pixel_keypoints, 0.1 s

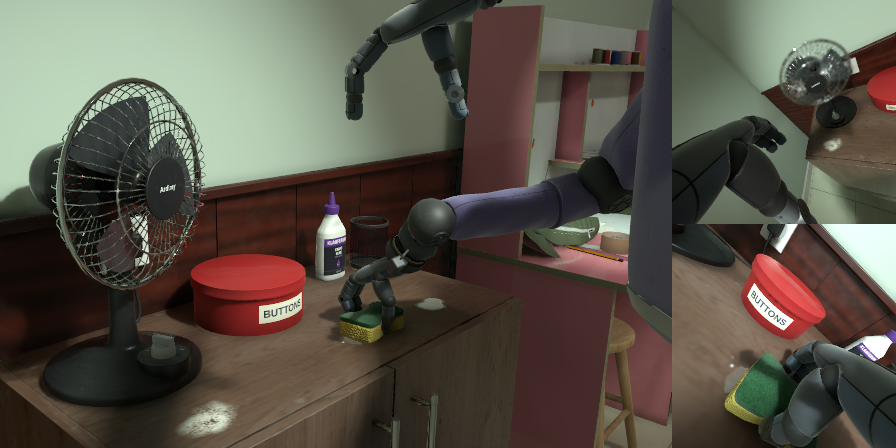R 54 154 1061, -2 97 24, -75 -17 64, 44, tips 17 6 105, 26 66 107, 7 66 107. L 69 -114 632, -2 97 24, 100 1 6, 83, tips 17 11 104, 26 -92 107, 7 -92 107. Camera 1225, 2 -97 -24

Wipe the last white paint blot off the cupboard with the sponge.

R516541476527655481503643473t500505500i500497500m500498500 L575135500621324501517321501
